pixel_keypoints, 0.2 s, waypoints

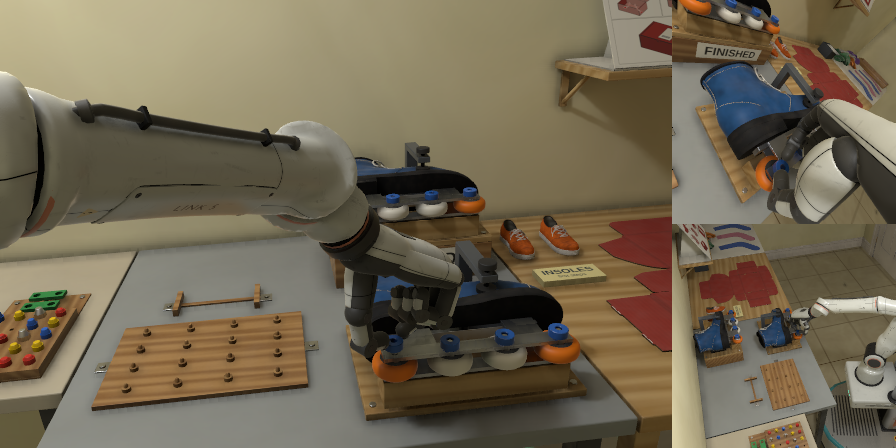R 75 151 706, 5 92 39, 80 -27 54, 7, tips 24 45 155, 26 84 157, 9 64 89, -15 61 79, -31 60 72. Base. Camera 516, -5 -92 -38

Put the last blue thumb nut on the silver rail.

R557554501553685504564676499t501505498i501495498m500500500r500501500l501500500 B500500500
